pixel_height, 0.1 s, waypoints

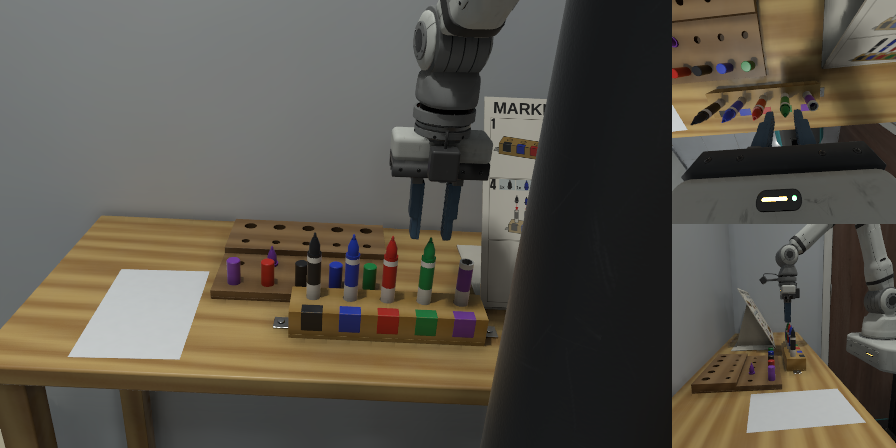R 130 318 670, 0 100 -1, 100 0 -2, 28. Base. Camera 463, 2 43 90, 100 -4 0

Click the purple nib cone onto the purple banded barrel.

R414208165500500500502 B501500500
